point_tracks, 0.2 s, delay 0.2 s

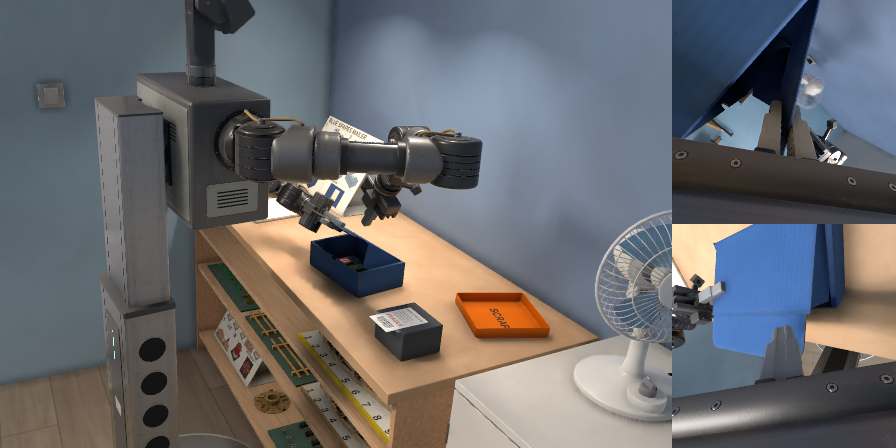R 81 -9 1724, -33 63 71, 44 76 -47, 0. L 9 5 1920, 70 42 -57, 49 -87 -3, 8. Base. Camera 1629, 6 -93 -36
0: (383.6, 189.1, 1.640)
1: (364.3, 216.8, 1.729)
2: (367.8, 222.7, 1.720)
10: (309.8, 207.9, 1.988)
11: (340.4, 220.7, 1.920)
12: (335.6, 229.1, 1.920)
base: (0.000, 0.000, 0.000)

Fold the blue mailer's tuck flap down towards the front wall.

0: (353.6, 170.6, 1.713)
1: (340.5, 204.9, 1.790)
2: (344.3, 209.4, 1.778)
10: (309.6, 208.2, 1.990)
11: (340.2, 220.9, 1.921)
12: (335.6, 229.0, 1.921)
